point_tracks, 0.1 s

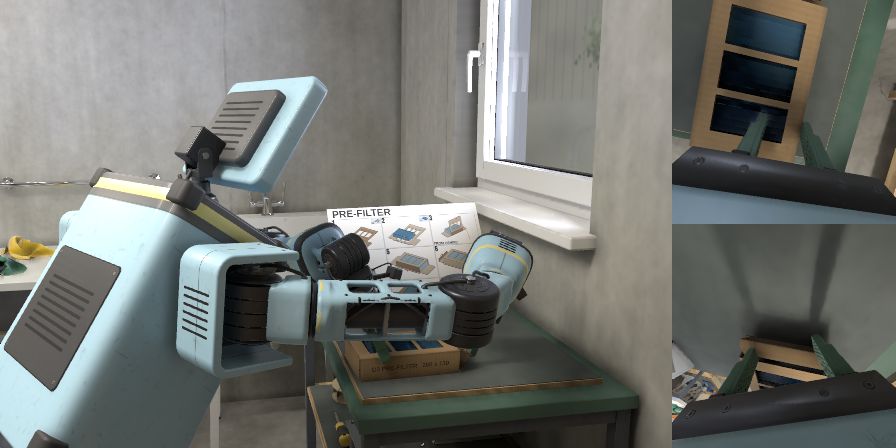R 260 241 1335, -34 90 29, 43 42 -80, 76. L 87 250 1255, 34 91 24, 19 19 -96, 46. Base. Camera 1294, -1 -98 -17
0: (482.0, 288.2, 1.300)
1: (445.9, 325.2, 1.373)
2: (472.6, 350.9, 1.297)
10: (359.5, 296.0, 1.226)
11: (383.8, 356.1, 1.223)
12: (375.1, 343.5, 1.287)
base: (0.000, 0.000, 0.000)

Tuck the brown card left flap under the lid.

0: (482.1, 290.0, 1.302)
1: (446.1, 327.0, 1.374)
2: (472.6, 352.7, 1.298)
10: (360.1, 302.7, 1.233)
11: (383.3, 362.7, 1.230)
12: (374.9, 351.1, 1.290)
